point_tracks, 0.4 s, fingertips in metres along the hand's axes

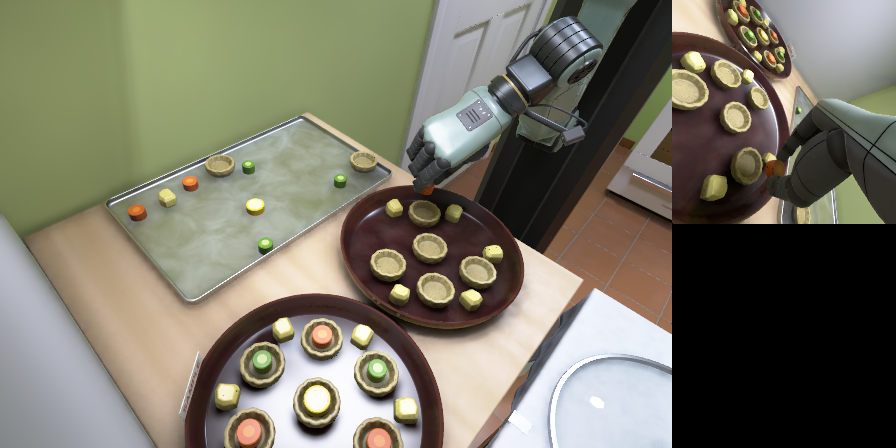R 152 -71 682, -29 45 84, -82 33 -46, 13, tips 20 30 148, 22 71 150, 8 53 80, -13 49 72. Base. Camera 511, 7 -70 -71
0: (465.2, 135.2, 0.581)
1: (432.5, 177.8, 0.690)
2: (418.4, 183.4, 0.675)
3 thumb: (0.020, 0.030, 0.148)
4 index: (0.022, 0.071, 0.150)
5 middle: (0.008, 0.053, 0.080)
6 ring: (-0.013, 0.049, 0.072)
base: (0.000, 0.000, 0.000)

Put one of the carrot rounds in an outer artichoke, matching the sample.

0: (472.3, 145.6, 0.578)
1: (436.0, 188.3, 0.684)
2: (427.4, 191.7, 0.675)
3 thumb: (0.020, 0.033, 0.148)
4 index: (0.022, 0.066, 0.149)
